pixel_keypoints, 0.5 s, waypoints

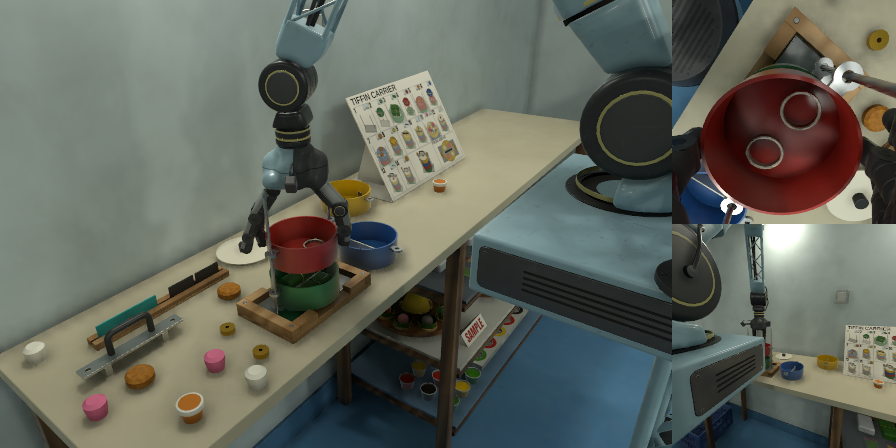R -64 21 972, 4 90 44, -100 1 7, 126, tips 0 -78 176, 30 96 176, 0 72 178, -30 99 175. Base. Camera 592, -4 -89 -45

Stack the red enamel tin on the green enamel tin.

R461443511501532511431532510t500514502i500500500m500479502r500500500 B500500500
